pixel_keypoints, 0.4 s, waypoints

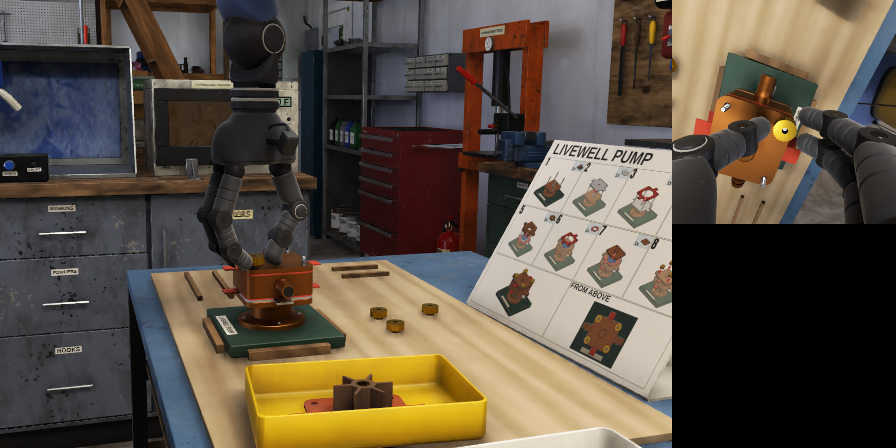R -103 34 1002, -1 99 16, -83 8 -56, 27, tips 0 -26 177, 15 24 178, -15 25 178. Base. Camera 331, 1 -99 -16

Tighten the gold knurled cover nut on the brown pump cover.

R418398502423533509414543494t500500500i500500500m500500500 B500500500
